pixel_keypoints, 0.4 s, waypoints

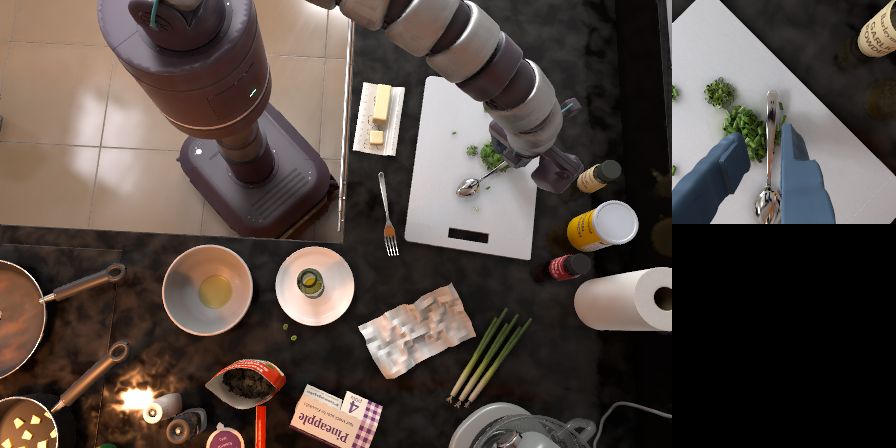R 389 -138 1102, 25 7 97, 70 68 -23, 35. Camera 1141, 0 -19 -98

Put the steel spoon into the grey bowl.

R676404546685377522702411524
